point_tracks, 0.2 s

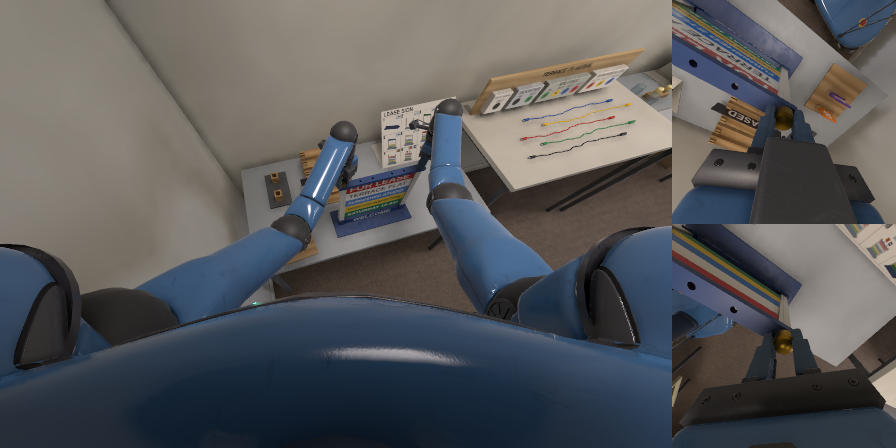R 337 -238 873, 1 43 90, 50 -78 37, 26. L 23 -154 833, 0 44 90, -78 56 -27, 26. Base. Camera 1039, 0 -43 -90
0: (433.7, 138.2, 0.764)
1: (419.5, 166.0, 0.864)
2: (423.7, 158.0, 0.881)
10: (341.9, 159.4, 0.725)
11: (336.2, 184.9, 0.827)
12: (345.8, 178.6, 0.839)
base: (0.000, 0.000, 0.000)

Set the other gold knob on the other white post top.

0: (433.7, 138.1, 0.765)
1: (419.6, 163.1, 0.871)
2: (423.5, 160.9, 0.875)
10: (342.1, 159.4, 0.725)
11: (338.5, 182.2, 0.832)
12: (343.7, 181.1, 0.835)
